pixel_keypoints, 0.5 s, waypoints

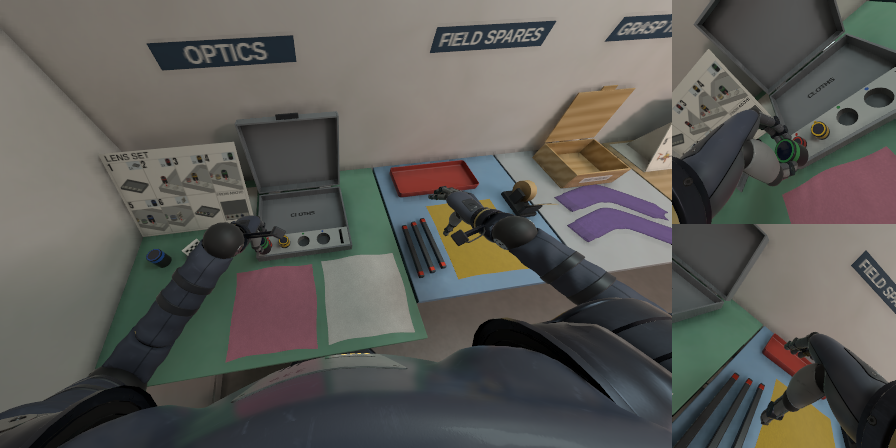R 311 -30 672, -9 24 97, -24 -95 21, 96, tips 15 -12 123, 21 106 124, 4 106 125, -13 107 122, -28 104 102. L -223 53 663, 0 55 83, 16 82 -55, 32, tips 15 -23 124, 24 -69 125, 7 -70 125, -10 -43 56, -22 -42 51. Base. Head -9 57. Camera 1509, 0 -55 -84

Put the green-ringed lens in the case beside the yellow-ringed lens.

R628464500t500500500r500500500l500500500 L454471565460515562461500549t503465487i497518494m499519493r500500500l501501501 B500500500
